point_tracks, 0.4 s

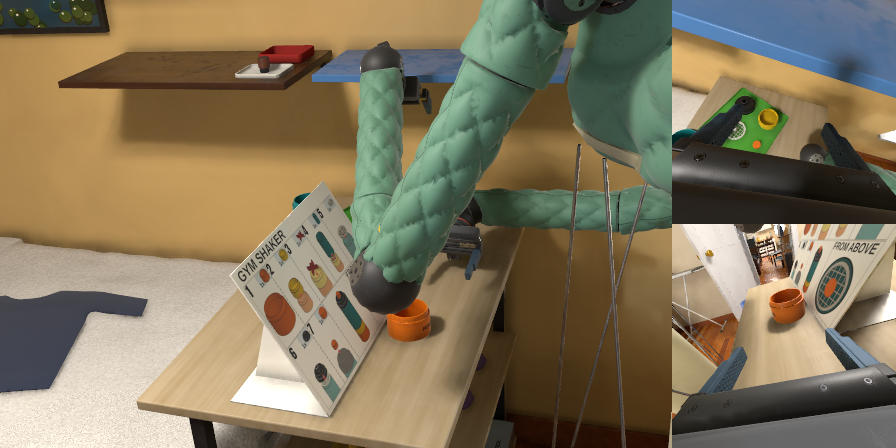R 225 97 1763, -37 66 -65, -90 -9 42, 110. L 148 -259 1848, 26 26 93, 96 3 -28, 110. Base. Camera 889, -9 -91 -41
0: (455.7, 231.3, 1.842)
1: (469.7, 272.1, 1.736)
2: (411.6, 265.1, 1.791)
10: (390.0, 85.1, 1.737)
11: (429.6, 107.1, 1.830)
12: (372.7, 107.7, 1.867)
base: (0.000, 0.000, 0.000)

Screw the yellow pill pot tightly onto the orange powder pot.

0: (445.2, 242.2, 1.801)
1: (458.8, 284.9, 1.696)
2: (399.6, 276.8, 1.750)
10: (390.1, 85.1, 1.737)
11: (429.7, 107.0, 1.830)
12: (372.8, 107.6, 1.867)
